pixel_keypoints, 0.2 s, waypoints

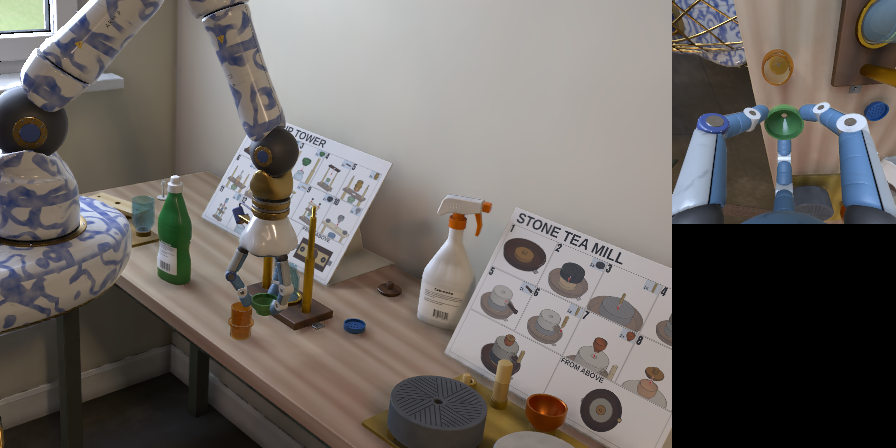R -115 122 1411, -9 92 37, 99 3 16, 40, tips 0 -28 146, 24 14 146, -24 15 146. Base. Camera 1441, 8 -92 -37

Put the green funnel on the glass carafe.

R426461502408565500435561505t500510497i489494496m512493495 B500500500
